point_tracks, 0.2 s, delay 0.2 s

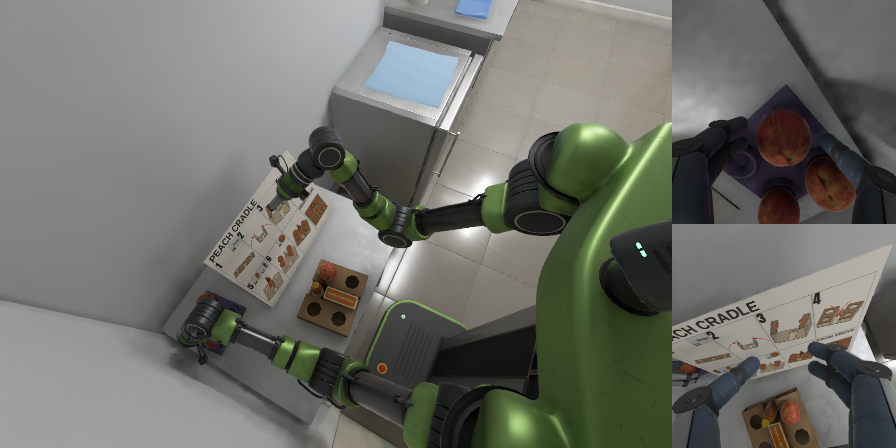R -145 -70 861, -35 24 90, 64 -65 42, 51, tips 0 -35 145, 12 34 146, -12 33 146. L -380 351 954, 4 44 90, -94 33 -12, 78, tips 0 48 145, 12 -47 147, -12 -47 147. Base. Camera 1036, -4 -44 -90
0: (292.7, 182.6, 0.752)
1: (273.4, 205.9, 0.846)
2: (291.7, 190.2, 0.876)
3: (0.000, -0.035, 0.145)
4: (0.012, 0.034, 0.146)
5: (-0.012, 0.033, 0.146)
10: (194.3, 332.3, 0.846)
11: (196.0, 342.8, 0.948)
12: (227.3, 331.1, 0.960)
13: (0.000, 0.048, 0.145)
14: (0.012, -0.047, 0.147)
15: (-0.012, -0.047, 0.147)
base: (0.000, 0.000, 0.000)

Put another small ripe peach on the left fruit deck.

0: (292.7, 182.6, 0.752)
1: (273.4, 206.0, 0.846)
2: (291.7, 190.2, 0.876)
10: (194.7, 332.3, 0.848)
11: (200.5, 341.2, 0.952)
12: (223.4, 332.6, 0.960)
13: (0.000, 0.034, 0.145)
14: (0.012, -0.034, 0.147)
15: (-0.012, -0.033, 0.147)
